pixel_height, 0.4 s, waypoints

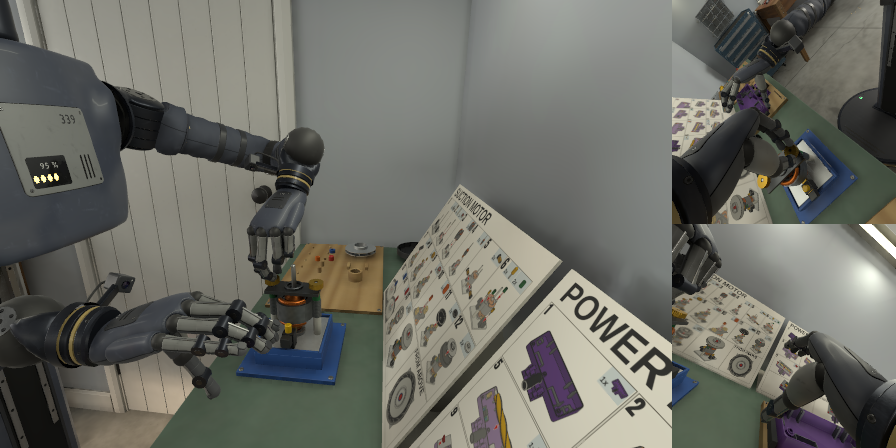R -111 246 313, 77 64 2, 64 -76 -11, 96, tips 15 -12 123, 21 106 124, 4 106 125, -13 107 122, -28 104 102. L -111 229 518, 0 100 0, 38 0 92, 12, tips 15 -30 125, 23 -57 125, 6 -59 125, -10 -40 66, -22 -39 60. Base. Camera 372, 0 28 96, 100 1 0

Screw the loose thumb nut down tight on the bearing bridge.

R238359126500500500500t500500500i500500500m500500500r500500500l500500500 L271273136500611501501t500496499i502493502m500499501r500500500l500500500 B500500500
